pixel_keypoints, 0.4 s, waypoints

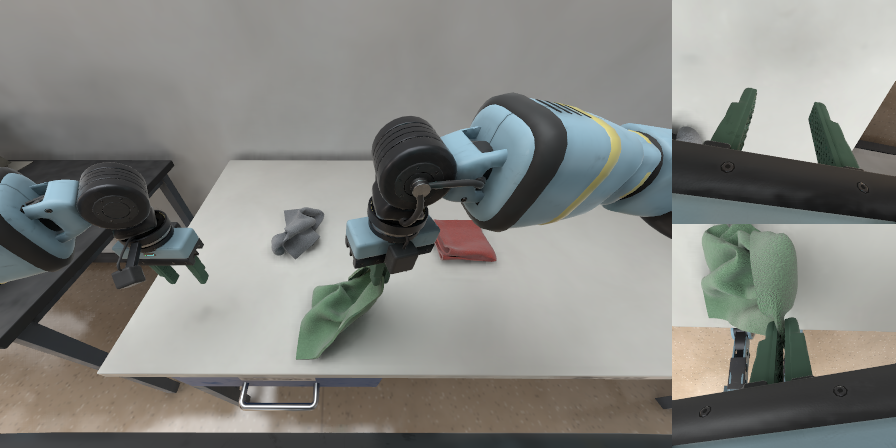R 72 85 377, -1 70 71, 97 -17 18, 4. L -299 106 463, 1 70 72, -100 0 0, 51. Base. Head 0 46. Camera 1319, 0 -70 -72

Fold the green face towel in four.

R569441415545537438554530445 L318519500 B500500500 E500500
